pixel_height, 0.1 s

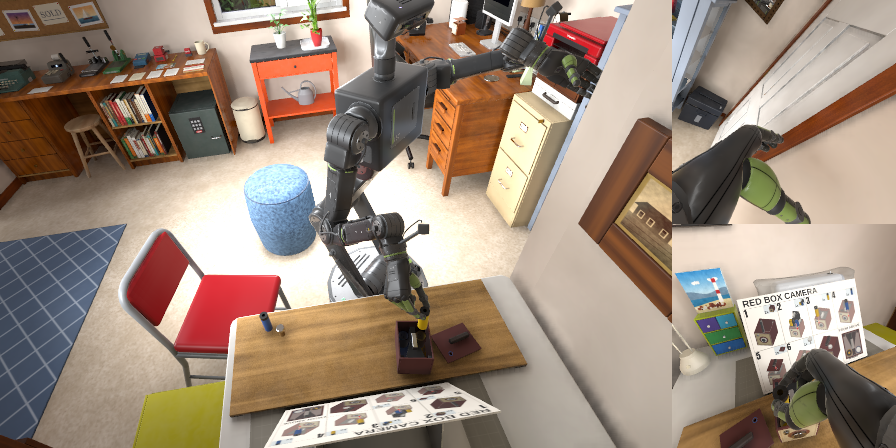R 156 751 457, 58 75 -31, -48 0 -88, 8, tips 15 32 124, 16 64 125, 6 45 62, -10 43 56, -22 42 51. L 598 386 834, 18 20 -96, -94 -26 -22, 96, tips 15 12 123, 21 -106 124, 4 -106 125, -13 -107 122, -28 -104 102. Base. Camera 939, -5 69 72, 100 8 0

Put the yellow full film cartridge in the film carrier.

R423309185500500499492t502513496i501487496m500500500r500500500l501500500 L593083552 B500500500
